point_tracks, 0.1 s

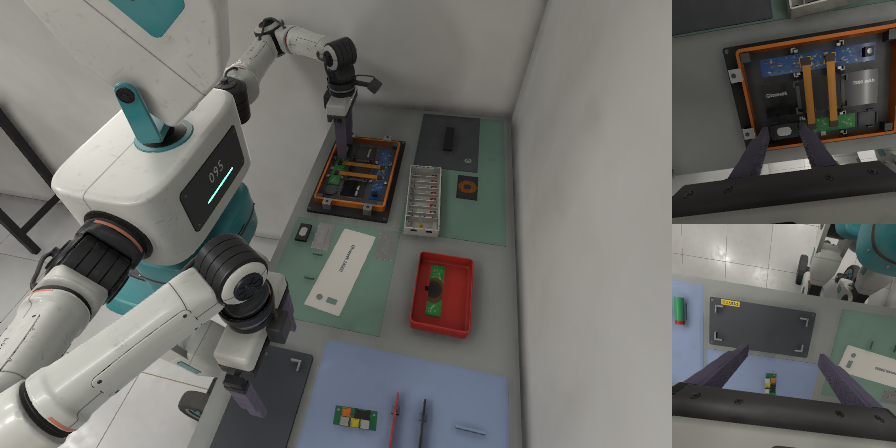R -97 220 633, 6 66 75, 25 -73 63, 128. L 25 -212 1104, 6 66 75, -25 73 -63, 55. Base. Camera 1519, -6 -66 -75
0: (257.0, 327.3, 0.543)
1: (255.1, 411.9, 0.586)
2: (288.1, 321.4, 0.680)
10: (342.1, 106.9, 1.014)
11: (340.9, 154.0, 1.081)
12: (347.4, 137.2, 1.128)
base: (0.000, 0.000, 0.000)

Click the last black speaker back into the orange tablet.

0: (257.0, 327.3, 0.544)
1: (255.1, 412.0, 0.586)
2: (288.1, 321.5, 0.680)
10: (340.9, 101.3, 0.997)
11: (339.7, 149.9, 1.062)
12: (346.6, 132.4, 1.111)
